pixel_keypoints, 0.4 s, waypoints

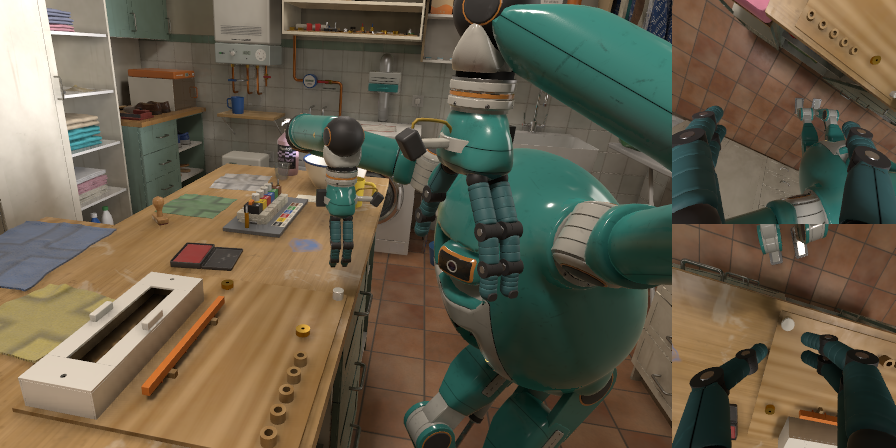R 2 59 887, -5 93 37, 14 38 -92, 37, tips 0 -27 146, 12 27 146, -12 27 147. L 129 28 475, -5 93 37, -31 -36 88, 126, tips 0 75 145, 12 -74 147, -12 -74 147. Base. Camera 485, 5 -93 -36

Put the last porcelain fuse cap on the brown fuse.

R503485516498557517502579512t500500500i500500500m500500500 L636371501585500501661585501 B500500500
